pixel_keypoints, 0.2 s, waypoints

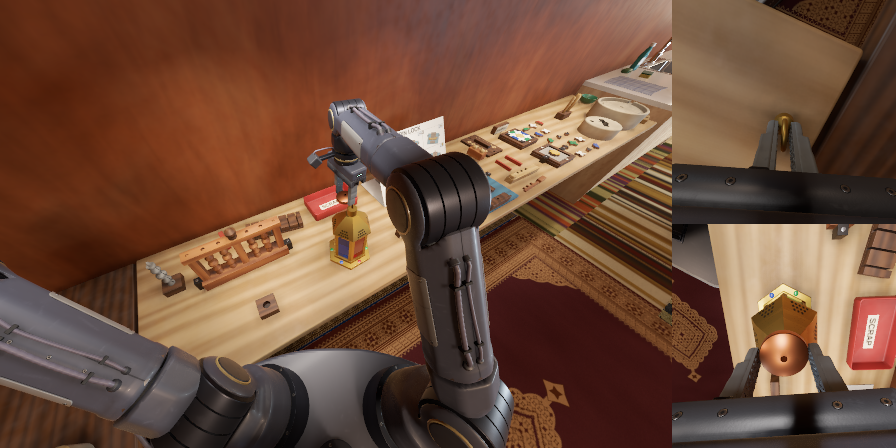R 26 -84 664, 1 65 76, -55 -63 54, 51. L -499 406 623, 1 64 77, -68 56 -47, 12. Base. Head 0 50. Camera 769, 0 -64 -77

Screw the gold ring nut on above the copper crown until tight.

R509402500514464504502446496 L284710501313726505320716496 B500500500
